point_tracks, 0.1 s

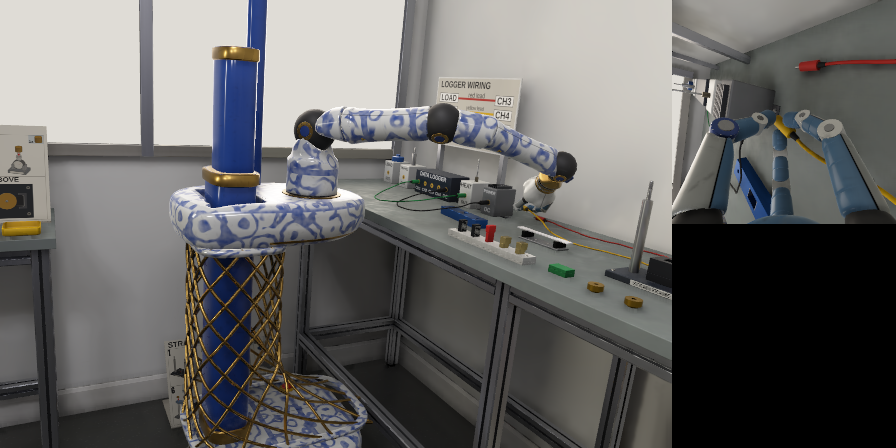R 553 -51 1615, -2 37 93, -8 93 -37, 13, tips 0 -19 147, 10 1 145, -15 2 146. Base. Camera 1190, 7 -97 -23
0: (540.5, 188.0, 1.503)
1: (525.0, 200.3, 1.621)
2: (525.6, 210.9, 1.609)
3: (0.000, -0.019, 0.147)
4: (0.010, 0.001, 0.145)
5: (-0.015, 0.002, 0.146)
base: (0.000, 0.000, 0.000)

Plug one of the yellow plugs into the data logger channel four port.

0: (541.0, 187.6, 1.502)
1: (525.5, 202.0, 1.618)
2: (525.8, 208.3, 1.610)
3: (0.000, -0.020, 0.147)
4: (-0.004, -0.001, 0.138)
5: (0.000, 0.001, 0.139)
